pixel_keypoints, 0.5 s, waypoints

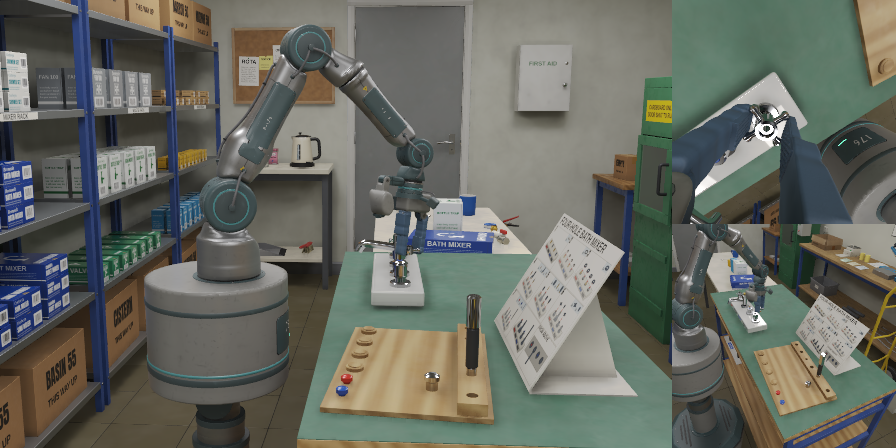R 169 67 1840, -12 99 8, -80 -5 -60, 39. Base. Camera 528, 0 -98 -17

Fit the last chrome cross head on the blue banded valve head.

R571459566571524564558523566 B500500500
